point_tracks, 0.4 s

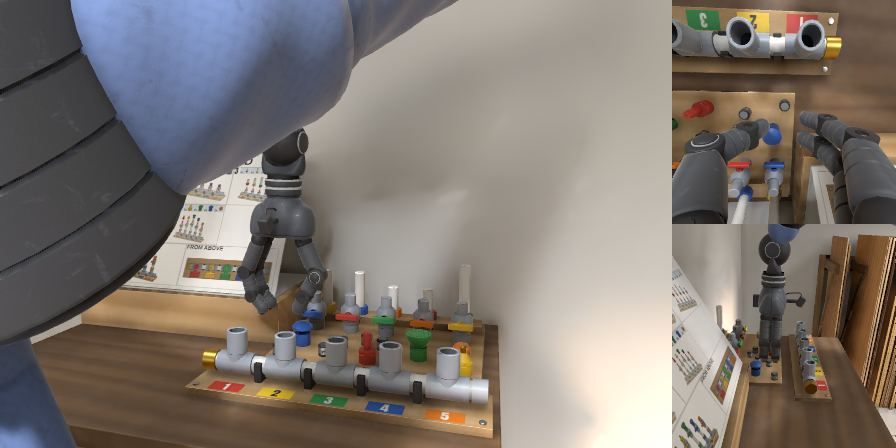R -90 129 873, -2 99 15, -94 -7 32, 37, tips 0 -30 176, 15 29 178, -15 29 178. Camera 1168, -1 -99 -14
0: (282.0, 229.4, 0.855)
1: (297.1, 301.8, 0.864)
2: (266.2, 297.8, 0.882)
3: (0.000, -0.030, 0.176)
4: (0.015, 0.029, 0.178)
5: (-0.015, 0.029, 0.178)

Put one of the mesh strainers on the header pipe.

0: (278.7, 238.0, 0.848)
1: (294.0, 311.0, 0.856)
2: (262.7, 306.8, 0.875)
3: (0.000, -0.031, 0.176)
